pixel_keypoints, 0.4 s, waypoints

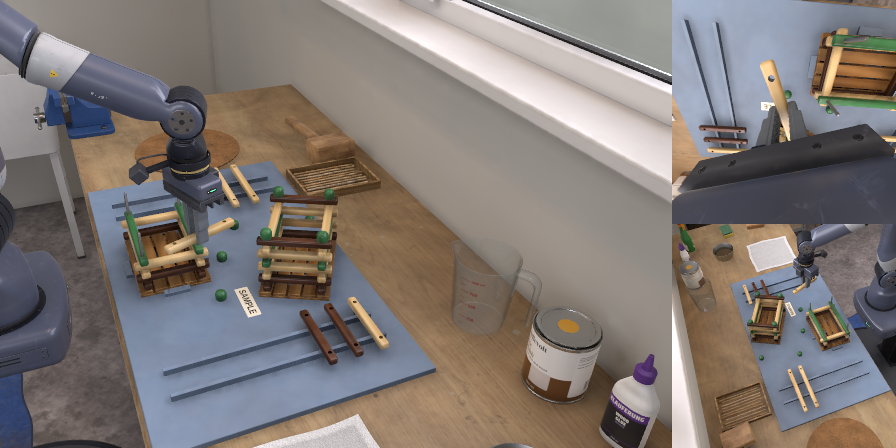R -240 16 1133, -1 85 53, -71 -38 60, 15. Base. Camera 794, 2 -85 -53

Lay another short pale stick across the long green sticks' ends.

R320403541330495542327488537 B500500500
